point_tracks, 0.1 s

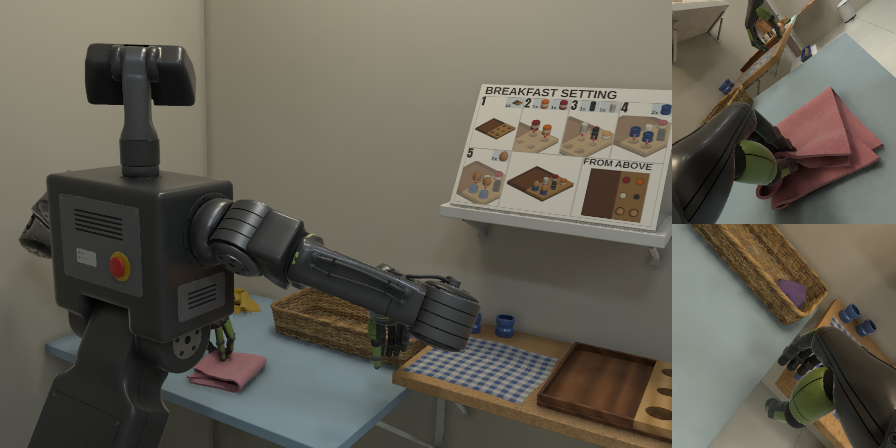R 94 279 1384, -3 97 24, 30 -22 93, 45, tips 15 17 124, 21 76 125, 4 77 125, -12 77 122, -27 79 109. L -277 316 1581, 33 94 10, -89 27 38, 1, tips 15 -36 126, 22 -53 126, 2 -51 126, -13 -48 122, -27 -49 109. Base. Camera 707, 2 -97 -23
0: (382.2, 301.8, 1.355)
1: (376.0, 361.8, 1.354)
2: (383.2, 349.3, 1.414)
3: (0.015, 0.017, 0.124)
4: (0.021, 0.076, 0.125)
5: (0.004, 0.077, 0.125)
6: (-0.012, 0.077, 0.122)
7: (-0.027, 0.079, 0.109)
10: (202.8, 308.1, 1.569)
11: (216.6, 355.0, 1.585)
12: (223.7, 353.4, 1.577)
13: (0.015, -0.036, 0.126)
14: (0.022, -0.053, 0.126)
15: (0.002, -0.051, 0.126)
16: (-0.013, -0.048, 0.122)
17: (-0.027, -0.049, 0.109)
base: (0.000, 0.000, 0.000)

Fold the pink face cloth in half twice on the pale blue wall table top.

0: (382.2, 301.8, 1.355)
1: (376.0, 361.8, 1.353)
2: (383.3, 349.3, 1.413)
10: (204.6, 304.2, 1.560)
11: (217.6, 351.6, 1.577)
12: (224.6, 350.1, 1.569)
13: (0.020, -0.077, 0.105)
14: (0.019, -0.030, 0.115)
15: (0.005, -0.041, 0.120)
17: (-0.028, -0.050, 0.109)
